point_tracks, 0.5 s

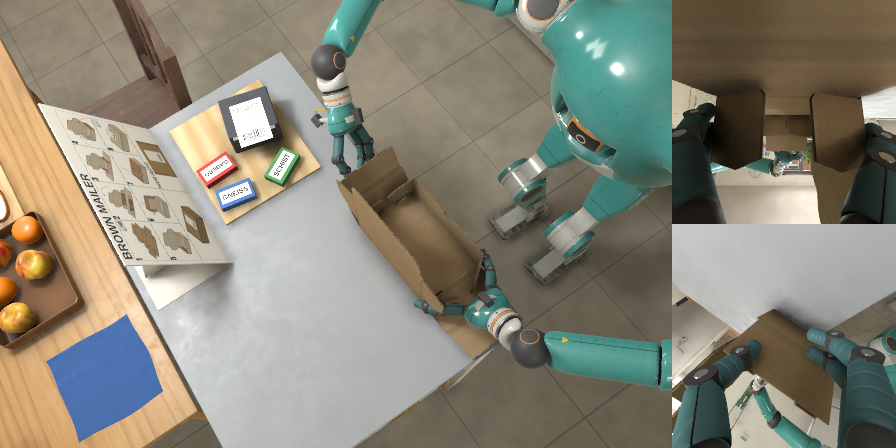R 45 -120 1276, 26 89 37, 53 -45 72, 50, tips 0 -34 145, 12 33 146, -12 33 147. L 246 114 1228, -44 -46 77, -83 53 -16, 126, tips 0 91 135, 12 -80 143, -12 -82 142. Base. Camera 2018, -8 -36 -93
0: (341.6, 115.2, 1.232)
1: (347.3, 174.4, 1.251)
2: (363.5, 162.1, 1.301)
3: (0.000, -0.034, 0.145)
4: (0.012, 0.033, 0.146)
5: (-0.012, 0.033, 0.147)
10: (488.8, 310.3, 1.136)
11: (423.9, 296.6, 1.217)
12: (479.5, 258.5, 1.240)
13: (0.000, 0.091, 0.135)
14: (0.012, -0.080, 0.143)
15: (-0.012, -0.082, 0.142)
base: (0.000, 0.000, 0.000)

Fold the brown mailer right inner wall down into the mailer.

0: (354.3, 124.3, 1.201)
1: (357.5, 184.5, 1.229)
2: (369.4, 170.3, 1.284)
3: (0.000, -0.035, 0.145)
10: (488.7, 310.3, 1.136)
11: (423.8, 296.6, 1.217)
12: (479.5, 258.5, 1.240)
13: (0.000, 0.080, 0.141)
14: (0.012, -0.071, 0.147)
15: (-0.012, -0.072, 0.146)
